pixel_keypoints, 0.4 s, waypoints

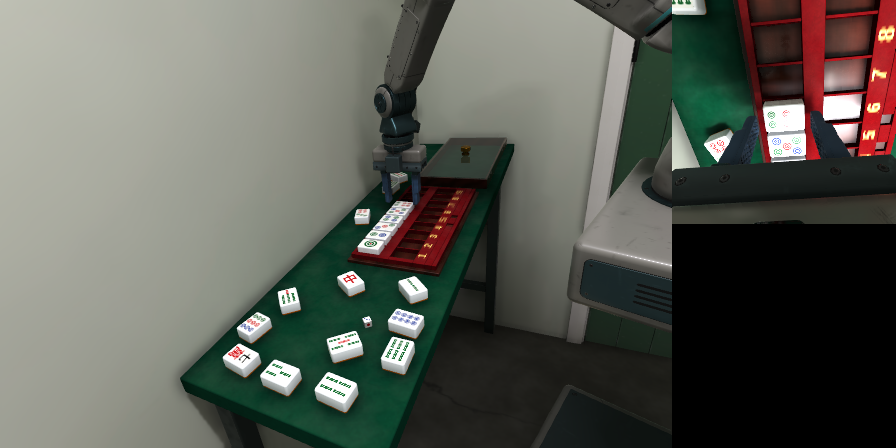R 155 -62 923, 14 88 44, 87 10 -47, 56. Camera 421, -14 -89 -44

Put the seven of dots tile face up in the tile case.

R552371488541448478573445501
